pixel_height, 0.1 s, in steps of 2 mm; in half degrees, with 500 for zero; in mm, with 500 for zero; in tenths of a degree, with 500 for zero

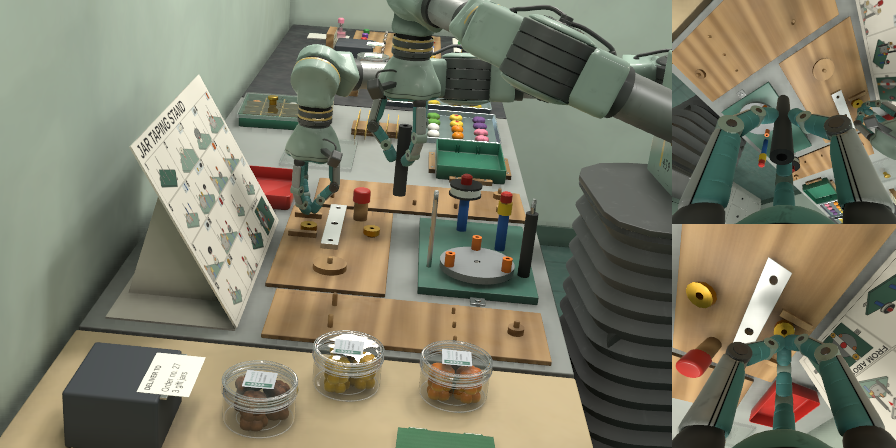R -9 623 1613, 0 100 0, -100 0 9, 0, tips 0 -7 146, 6 5 147, -7 4 147. L 128 455 1416, -1 100 0, -99 -1 12, 14, tips 0 14 146, 14 -8 146, -13 -7 146. Base. Camera 1462, 2 38 93, 100 -6 0

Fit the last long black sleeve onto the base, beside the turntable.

R309204419500500500501t500504499i495497498m505497497 L429135512500499499487t500490495i488507493m512507493 B500500500
